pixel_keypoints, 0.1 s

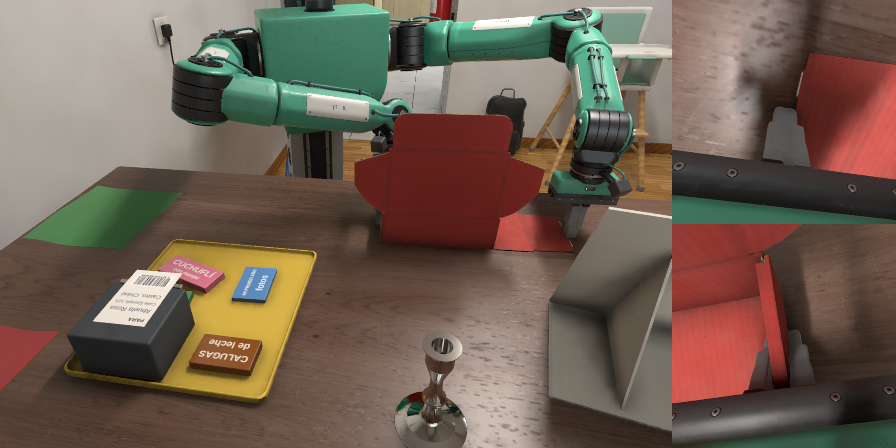R 100 -11 909, -6 100 5, -99 -6 13, 9. L 471 13 874, 2 84 54, -99 -6 13, 0. Base. Camera 504, -2 -84 -54

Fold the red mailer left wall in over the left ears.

R550411506552496504541495503 L748429501724508501735509501 B500500500
